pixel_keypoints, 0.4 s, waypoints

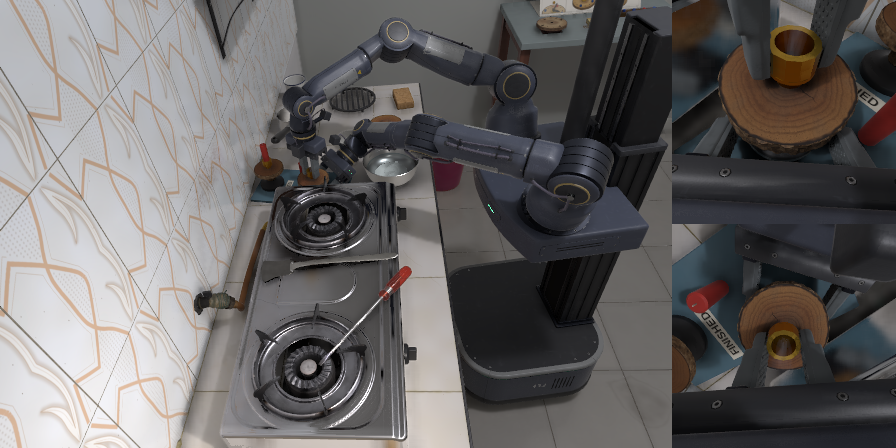R -73 -152 1381, 10 72 69, 78 37 -50, 29. L -58 -105 1435, -67 73 10, -50 -55 66, 73. Base. Camera 932, -11 -72 -69

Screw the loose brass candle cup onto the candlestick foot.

R468369500467416503482426497 L506403500470432507490463492 B500500500
